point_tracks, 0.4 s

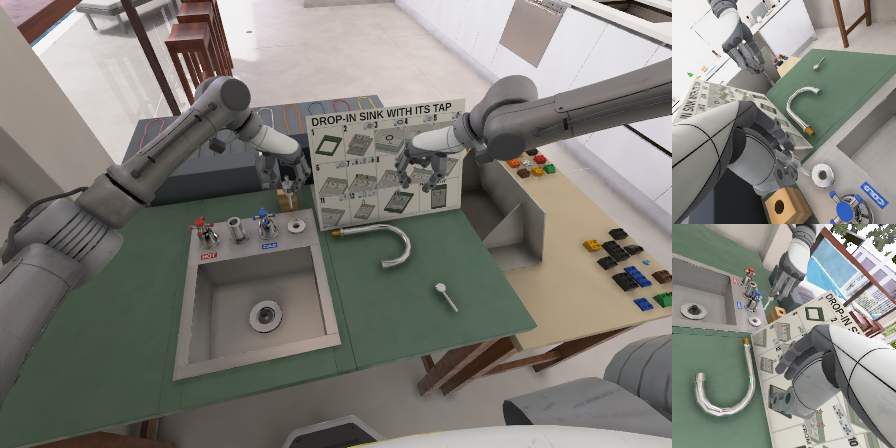R 182 -90 665, 1 63 77, -88 -36 30, 28, tips 15 29 134, 25 72 135, 7 73 136, -11 43 71. L -117 -95 712, 0 63 77, -100 0 0, 21, tips 15 -30 134, 26 -67 135, 6 -69 135, -11 -47 60. Base. Head -12 50. Camera 1496, 0 -64 -77
0: (428.4, 137.1, 0.572)
1: (426.0, 186.3, 0.657)
2: (405.6, 179.5, 0.672)
3: (0.015, 0.029, 0.134)
4: (0.025, 0.072, 0.135)
5: (0.007, 0.073, 0.136)
6: (-0.011, 0.043, 0.071)
10: (279.6, 141.5, 0.620)
11: (278.1, 183.6, 0.712)
12: (295.2, 183.7, 0.712)
13: (0.015, -0.030, 0.134)
14: (0.026, -0.067, 0.135)
15: (0.006, -0.069, 0.135)
16: (-0.011, -0.047, 0.060)
base: (0.000, 0.000, 0.000)
head: (-0.210, 0.872)

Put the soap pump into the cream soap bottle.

0: (428.5, 137.1, 0.572)
1: (426.0, 186.3, 0.657)
2: (405.7, 179.5, 0.672)
3: (0.015, 0.028, 0.134)
5: (0.007, 0.072, 0.136)
6: (-0.011, 0.044, 0.070)
10: (284.2, 162.8, 0.650)
11: (285.6, 199.5, 0.745)
12: (295.4, 201.9, 0.740)
13: (0.015, -0.044, 0.130)
14: (0.025, -0.060, 0.133)
15: (0.006, -0.062, 0.132)
head: (-0.212, 0.870)
